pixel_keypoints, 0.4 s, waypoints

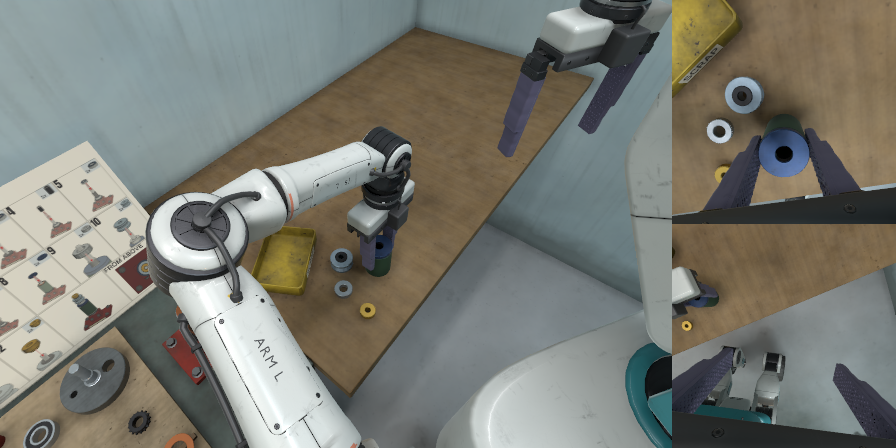R 308 -130 522, 5 62 78, 95 -28 16, 128. L 85 58 728, 5 63 78, 67 -60 44, 54. Base. Camera 658, -6 -62 -78

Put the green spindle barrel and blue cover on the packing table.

R751241500 L544485501555520506527564496 B500500500
